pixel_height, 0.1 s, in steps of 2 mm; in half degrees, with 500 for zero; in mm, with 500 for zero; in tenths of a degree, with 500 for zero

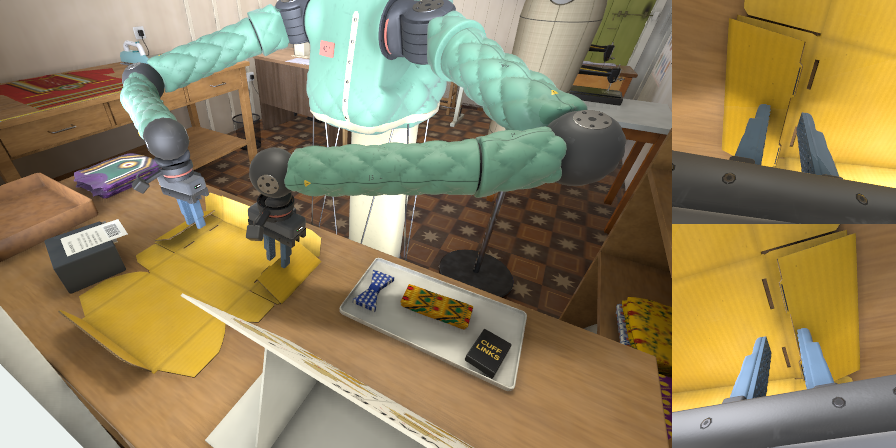R -346 493 693, 7 100 -5, -85 9 52, 28. L -123 495 559, -7 100 4, -85 -8 52, 28. Base. Camera 1390, 0 59 81, 100 0 0

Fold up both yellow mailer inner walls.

R186209460501499501500 L282250460499499499499 B500500500
